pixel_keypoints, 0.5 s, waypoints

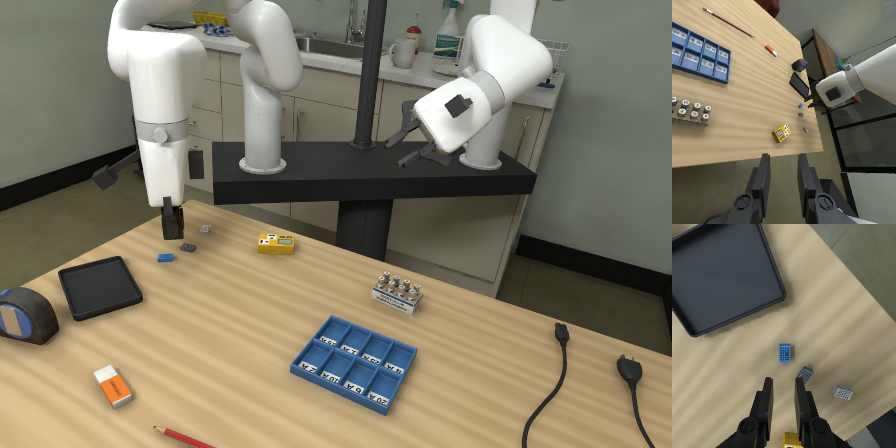R -272 -5 779, -7 87 48, -24 -48 84, 22. L 112 -125 782, -83 56 -2, -56 -83 3, 28. Camera 1225, 8 -88 -48

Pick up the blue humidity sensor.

R330393500 L622359494554382461562421491
